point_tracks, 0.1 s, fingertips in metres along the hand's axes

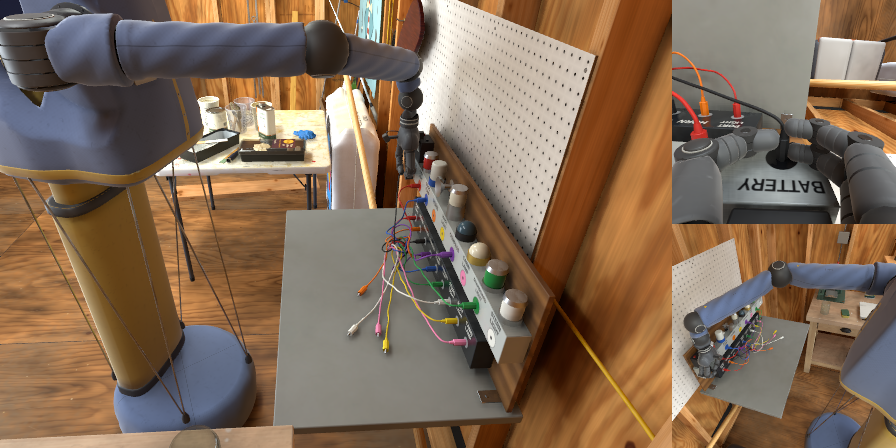R 239 -167 1492, 4 83 56, -7 -56 83, 6, tips 0 -16 158, 15 9 160, -15 14 160. Base. Camera 837, 1 -84 -54
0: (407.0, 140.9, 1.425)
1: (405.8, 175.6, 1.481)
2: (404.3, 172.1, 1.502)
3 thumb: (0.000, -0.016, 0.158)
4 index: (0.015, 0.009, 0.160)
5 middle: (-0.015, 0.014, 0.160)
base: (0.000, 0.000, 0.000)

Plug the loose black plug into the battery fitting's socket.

0: (407.6, 140.8, 1.424)
1: (406.1, 175.1, 1.483)
2: (405.0, 172.4, 1.499)
3 thumb: (0.000, -0.012, 0.155)
4 index: (0.015, 0.010, 0.157)
5 middle: (-0.015, 0.012, 0.158)
